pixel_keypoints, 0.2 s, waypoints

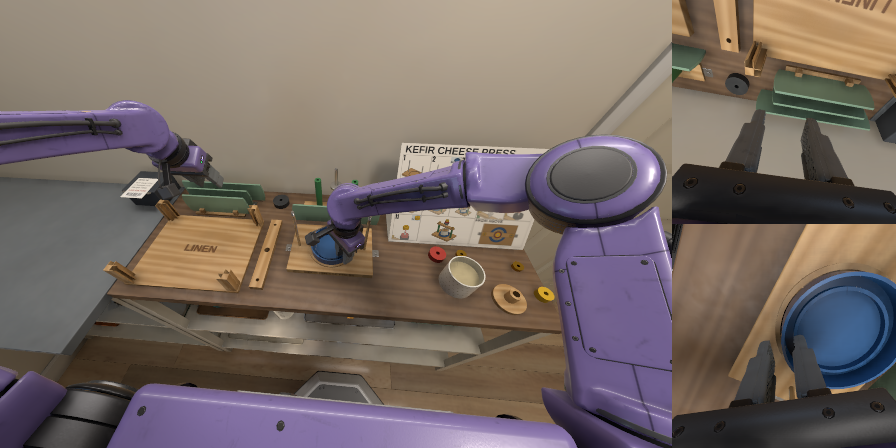R 23 88 636, 0 63 78, -59 -63 51, 23. L -329 -113 582, 3 25 97, -100 -6 5, 40. Base. Camera 604, 0 -63 -78

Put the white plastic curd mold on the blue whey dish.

R516491438519544443507525451 L340396499 B500500500
